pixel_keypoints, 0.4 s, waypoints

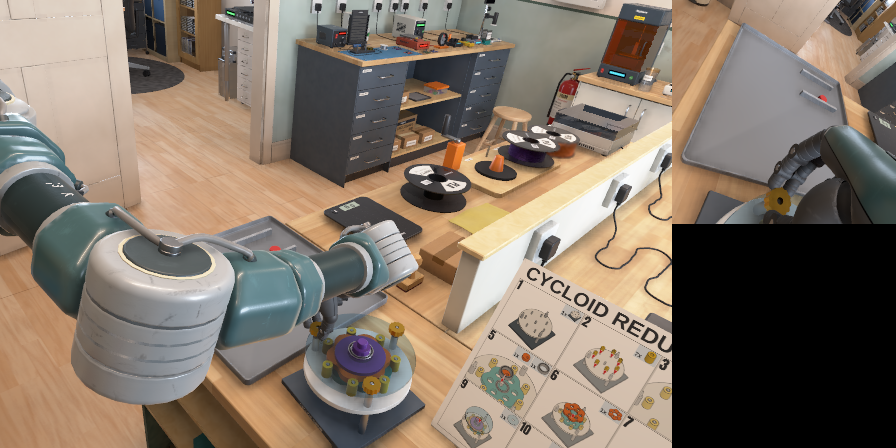R -29 159 782, -12 86 49, -46 -49 74, 17, tips 15 30 124, 24 61 125, 6 63 125, -10 43 56, -22 42 51. Base. Camera 659, 12 -85 -51

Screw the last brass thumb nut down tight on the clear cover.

R487555501481656507477641495t503522493i498490496m499490496r500500500l500500500 B500500500
